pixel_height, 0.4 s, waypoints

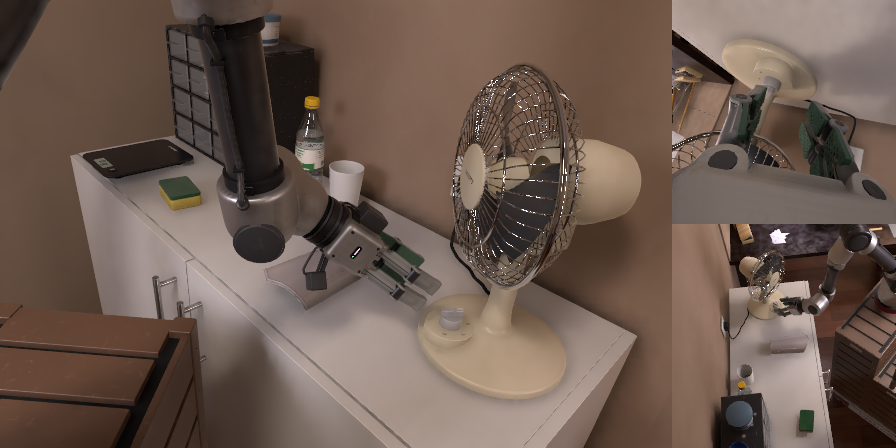R 134 390 561, 81 58 12, -18 6 98, 55. Camera 489, 3 48 87, 100 -7 0

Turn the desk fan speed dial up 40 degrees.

R423283100500498487495
